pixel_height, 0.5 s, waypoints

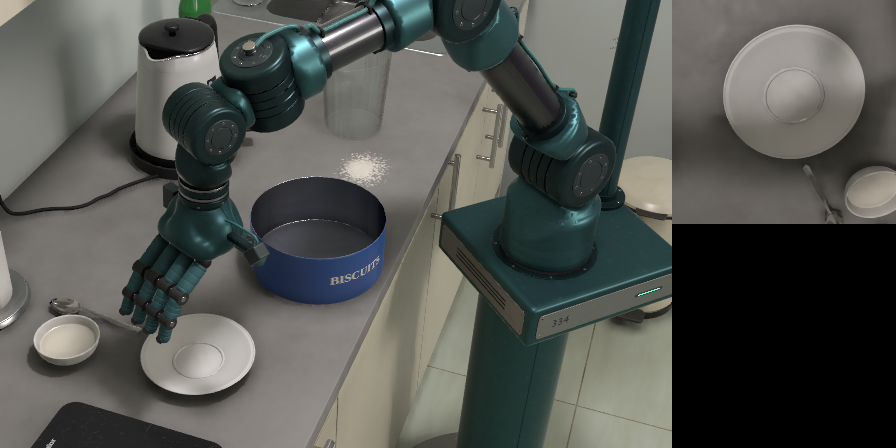R -142 893 1010, -5 100 -4, -69 -6 -73, 126, tips 0 -95 131, 35 92 135, 12 93 134, -12 93 134, -35 93 134. Camera 1005, 2 61 79, 100 -3 0

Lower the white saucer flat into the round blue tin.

R196327062501500499500t500500500i500501499m500500500r500500500l500500500
